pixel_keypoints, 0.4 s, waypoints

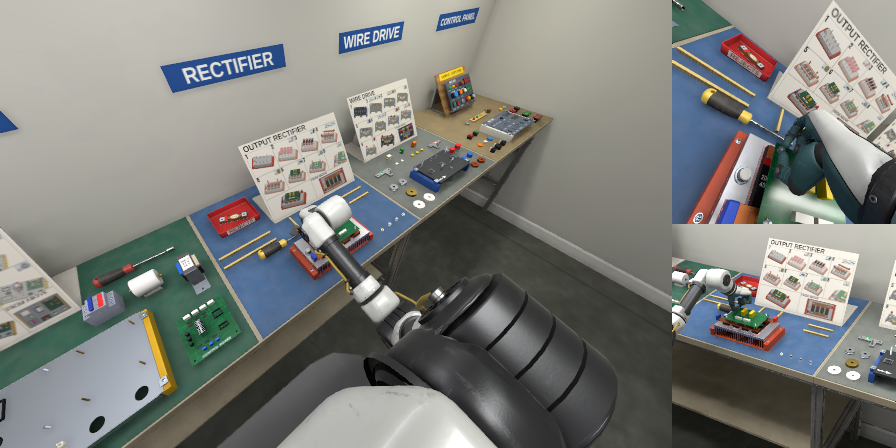R -86 30 805, -5 62 78, -56 -67 49, 0, tips 17 35 106, 19 57 107, 7 43 68, -10 41 60, -21 40 55. Base. Head -40 48. Camera 699, 0 -67 -74

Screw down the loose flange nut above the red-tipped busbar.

R470478496473518493475508503t501503498i500497499m500500500r499500500l500500500 B500500500
